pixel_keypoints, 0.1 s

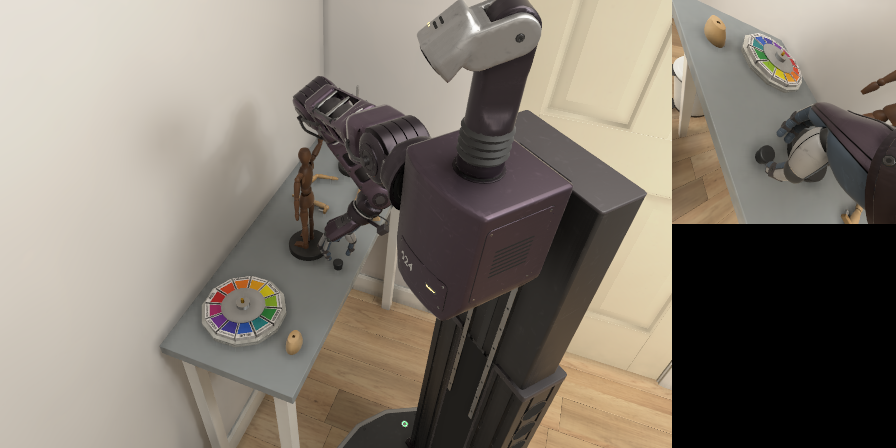R 6 73 1359, -1 72 70, -98 12 -13, 36, tips 13 15 104, 20 63 105, 5 63 105, -8 34 56, -18 33 50. Base. Camera 1042, 0 -72 -69

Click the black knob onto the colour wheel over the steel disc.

R502497509513546509488552508t500500500m500500500r500500500l500500499 B500500500
